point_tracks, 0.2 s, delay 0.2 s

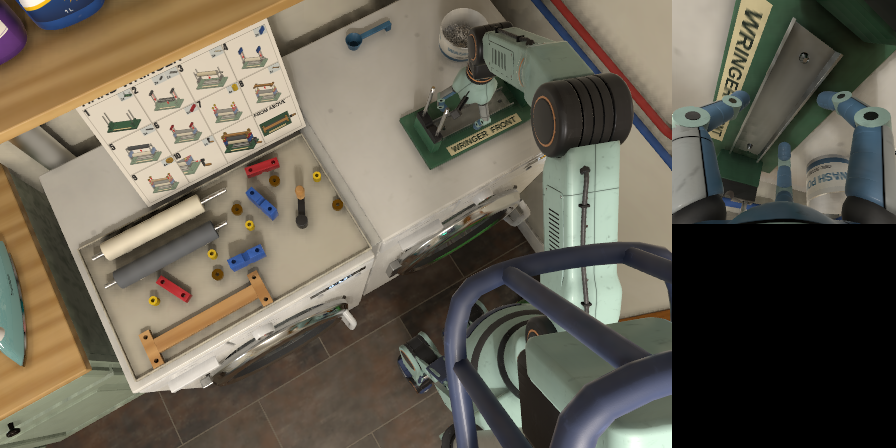R 310 -278 1210, 5 26 96, -46 -85 26, 84, tips 0 -51 147, 43 25 146, -43 25 146. Base. Camera 1125, 0 -29 -96
0: (475.5, 79.6, 1.095)
1: (476.5, 123.9, 1.197)
2: (453.4, 89.3, 1.224)
3: (0.000, -0.051, 0.147)
4: (0.043, 0.025, 0.146)
5: (-0.043, 0.025, 0.146)
base: (0.000, 0.000, 0.000)

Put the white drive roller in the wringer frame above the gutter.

0: (479.3, 71.7, 1.066)
1: (480.0, 117.8, 1.168)
2: (456.2, 82.5, 1.195)
3: (0.000, -0.050, 0.146)
4: (0.043, 0.026, 0.146)
5: (-0.043, 0.026, 0.146)
